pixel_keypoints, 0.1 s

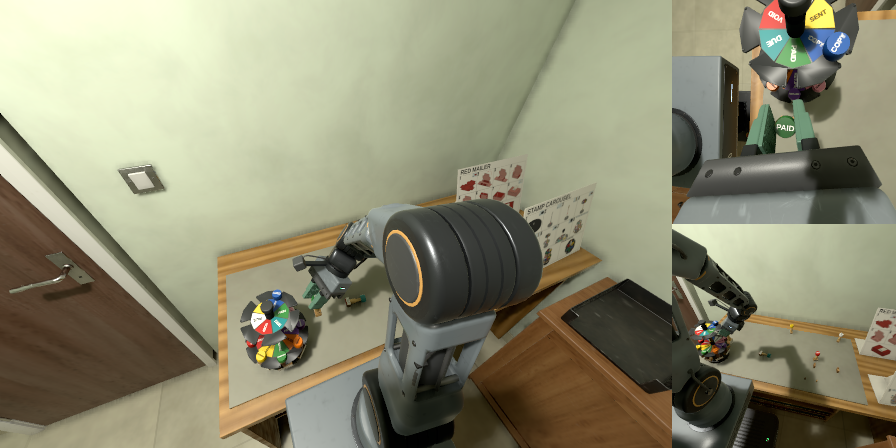R -57 191 589, -54 80 26, -53 -56 64, 24. Base. Camera 764, 0 -75 -66

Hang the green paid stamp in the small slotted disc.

R492556485470615495466607468 B500500500
